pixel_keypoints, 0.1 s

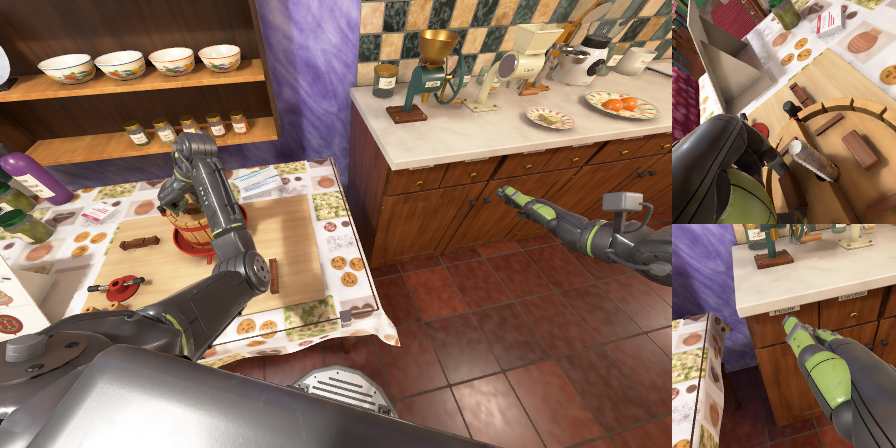R 330 10 491, -63 29 71, 32 -74 59, 28, tips 55 104 74, 26 141 100, 5 154 102, -18 145 97, -40 123 85. L -406 -42 663, 0 61 79, 99 -13 10, 19, tips 15 -23 124, 15 -68 125, 7 -45 62, -10 -43 56, -22 -42 51. Base. Camera 675, 0 -63 -78

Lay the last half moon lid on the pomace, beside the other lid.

R732476503656518503654492503i500503496m500500500r500499501l500500500 L331428498360476497351478499t501480495i503519495m500500500r500500500l500500500 B500500500
